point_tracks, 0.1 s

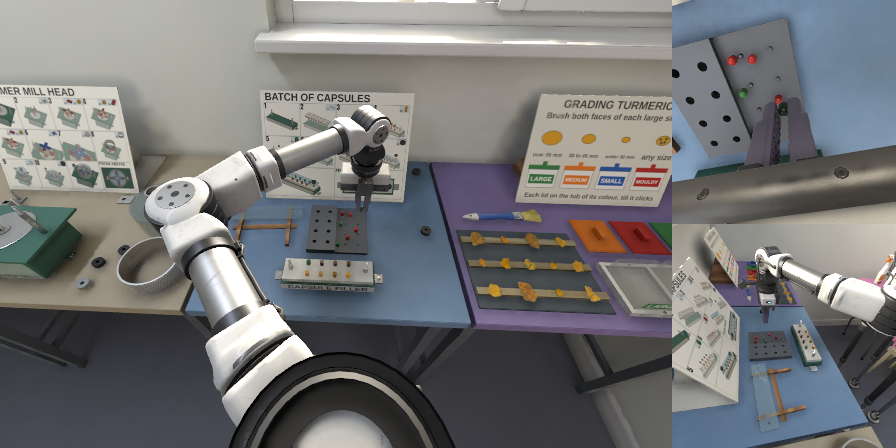R 67 -46 720, 0 65 76, 100 4 -3, 9. Base. Camera 605, 0 -65 -76
0: (364.7, 167.9, 0.629)
1: (355.4, 204.9, 0.721)
2: (366.7, 205.2, 0.720)
base: (0.000, 0.000, 0.000)

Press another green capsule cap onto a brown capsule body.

0: (360.8, 179.3, 0.592)
1: (352.0, 216.9, 0.684)
2: (363.0, 217.3, 0.683)
